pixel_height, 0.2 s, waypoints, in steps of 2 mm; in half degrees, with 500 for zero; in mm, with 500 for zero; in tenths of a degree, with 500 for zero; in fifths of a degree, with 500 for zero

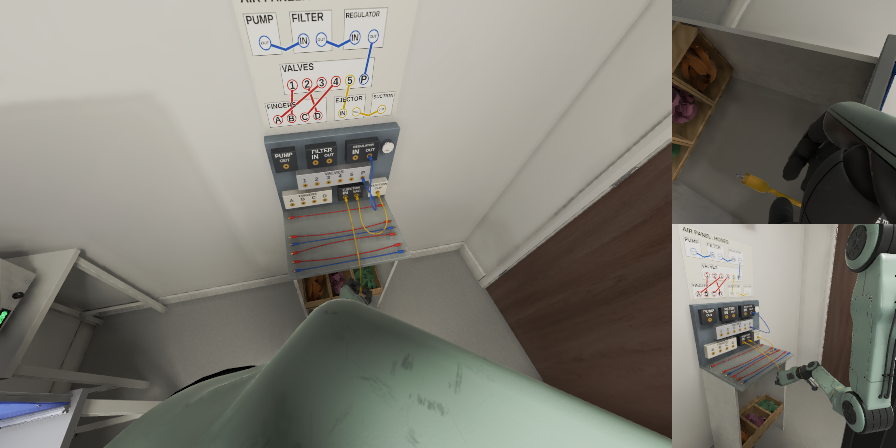R 99 892 374, 47 50 73, -88 19 44, 10, tips 22 36 129, 24 77 131, 8 52 89, -14 49 80. Base. Head -65 52. Camera 1625, 0 79 62, 100 0 0

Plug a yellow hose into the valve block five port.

R360286365500500500501t500500500i500500500m500501500r500500500 B500500500 E501500
